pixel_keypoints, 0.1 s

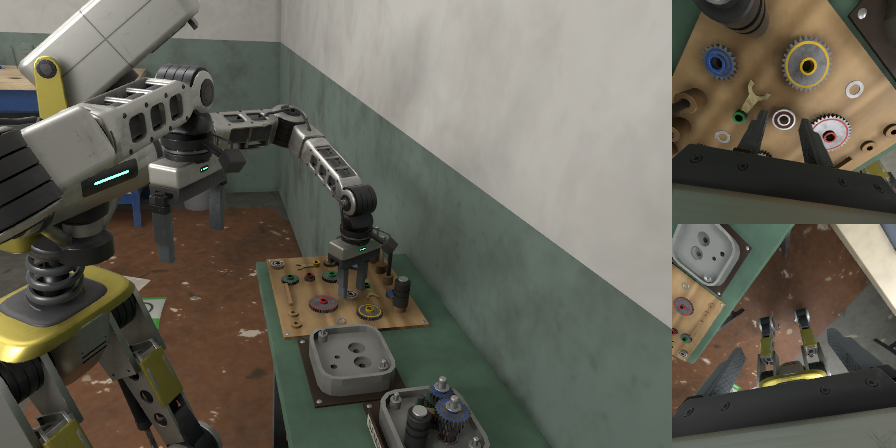R -206 18 761, -5 91 40, -37 36 -86, 110. L 35 142 1166, -6 91 40, -76 22 -61, 42. Base. Camera 621, 5 -91 -40

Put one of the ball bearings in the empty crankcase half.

R353398500 L517527503504606502524593504
